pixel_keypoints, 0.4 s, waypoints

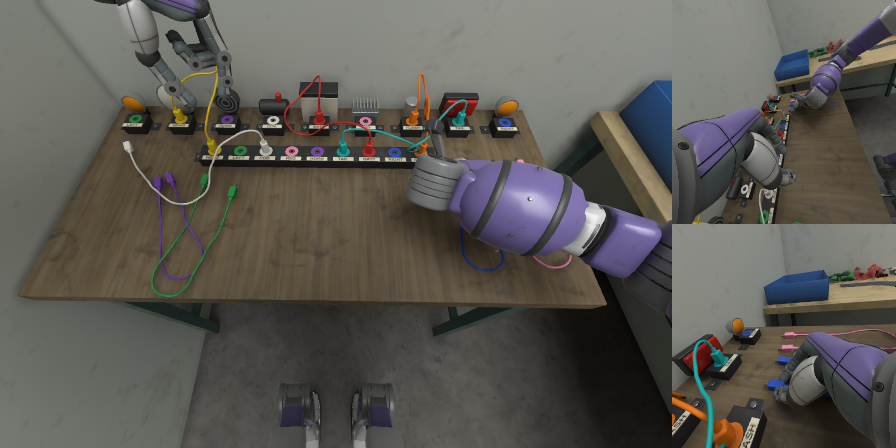R 256 -116 591, 4 -23 97, 100 5 -3, 1, tips 15 36 124, 16 59 124, 7 44 65, -10 42 58. L -158 -159 334, 11 66 75, -91 37 -20, 14, tips 14 -27 124, 15 -68 126, 7 -43 74, -10 -40 66. Base. Head 0 62. Camera 483, 0 -47 -88

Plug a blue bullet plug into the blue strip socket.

R663384418624399439631399440t502518493i503483493m500501497r500501498 L307117500357306501381297498t500500499i500500500m500500500r500500500 B500500500
